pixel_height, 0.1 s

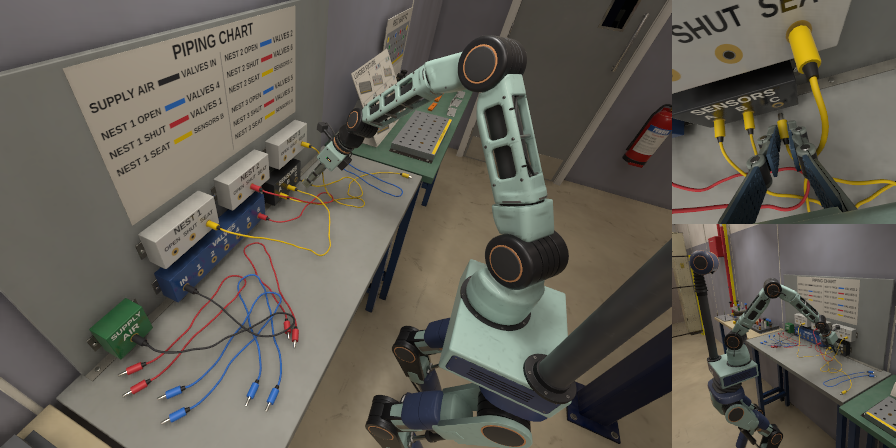R -33 634 900, -49 84 23, 43 0 91, 13. Base. Camera 696, 5 67 74, 100 -8 0

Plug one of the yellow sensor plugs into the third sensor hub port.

R309179062500500500487 B500500500
